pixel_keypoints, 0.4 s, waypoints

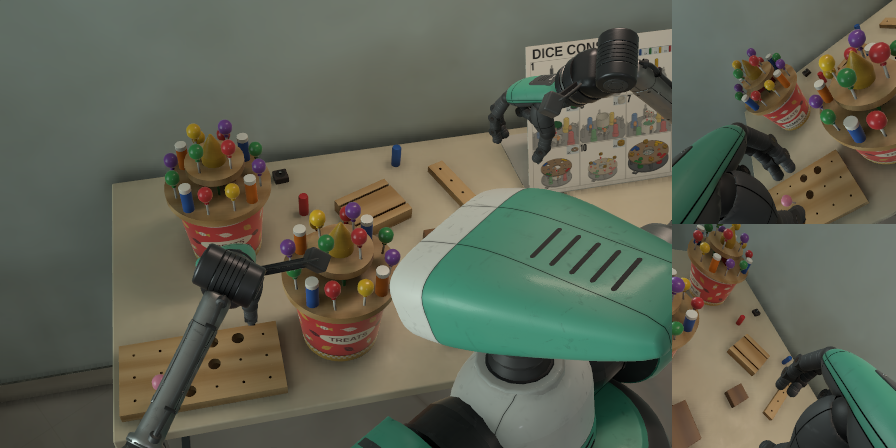R 275 -120 1161, 2 68 73, -67 -53 51, 53, tips 15 13 124, 24 80 125, 7 81 125, -10 40 66, -21 39 59. L -120 108 1061, 3 67 74, 23 72 -65, 33, tips 15 -23 124, 24 -71 126, 7 -70 125, -10 -40 66, -22 -39 59. Base. Camera 1126, 0 -68 -73

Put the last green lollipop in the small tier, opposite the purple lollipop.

R694282500701398499661361501t500500500i500500500m500500500r500500500l500500500 L345616467362724467358671471t500500500m500500500r500500500l500500500 B500500500
